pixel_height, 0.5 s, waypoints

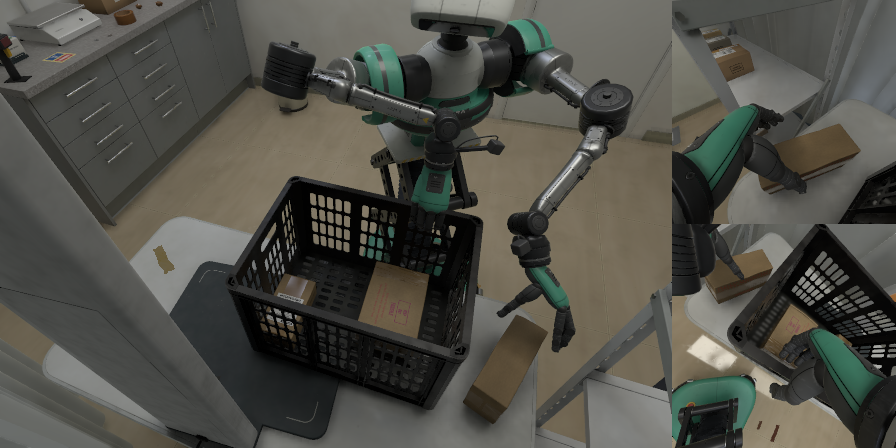R 198 650 619, 11 94 33, -29 35 -89, 43, tips 15 17 124, 21 75 126, 4 76 125, -12 77 122, -27 79 109. L 363 759 379, -36 85 -40, -75 -1 66, 96, tips 15 12 123, 21 -104 125, 4 -106 126, -13 -106 122, -28 -104 102. Camera 934, -4 73 68, 100 6 0

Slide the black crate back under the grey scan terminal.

R435214281500500500484t500507500i500490500m500490500r500490500l500491500 L528328175500500500500t500500500i500498500m500500500
